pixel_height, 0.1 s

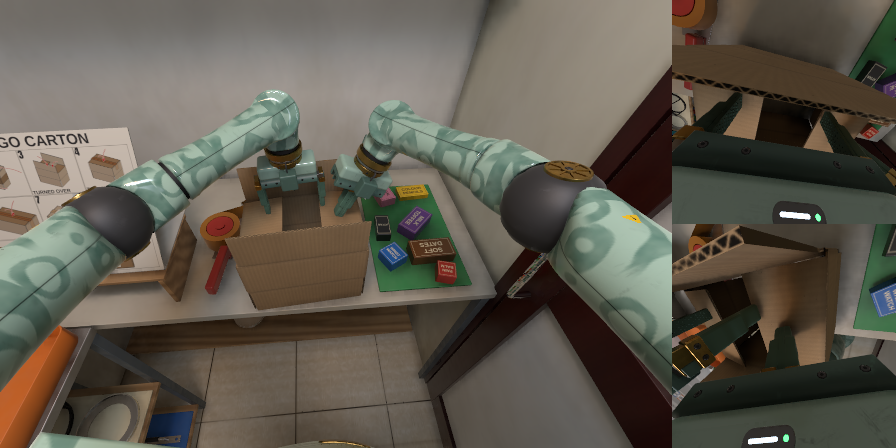R 9 462 450, -43 90 -9, 88 44 16, 0. L -91 459 467, 4 100 1, 98 -4 17, 110. Base. Head 5 49. Camera 672, 0 75 66, 100 0 0

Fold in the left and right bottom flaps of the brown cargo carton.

R338202232500500501500 L297206200500500504500 B500500500
